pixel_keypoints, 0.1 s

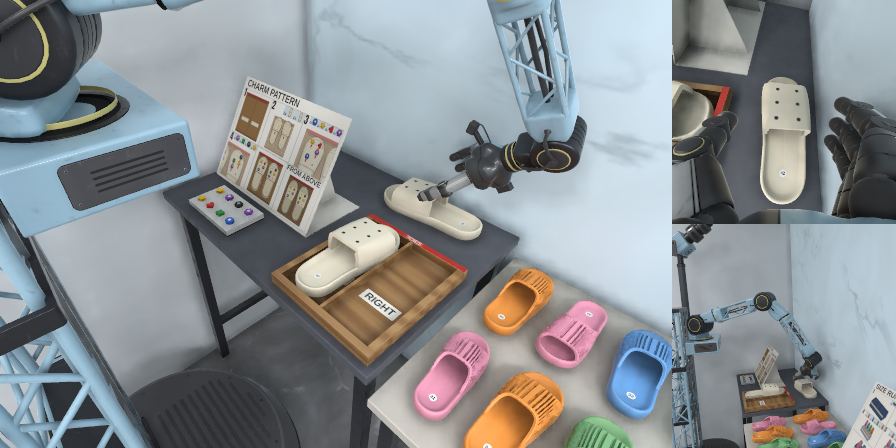R 264 -106 955, -50 15 85, 70 -50 50, 127, tips 0 -76 176, 30 74 178, 0 74 178, -30 74 179. Camera 1399, 1 -80 -61

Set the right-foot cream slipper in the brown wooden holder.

R644418518588456519619420513t500507500i500493500m500493500r500495500
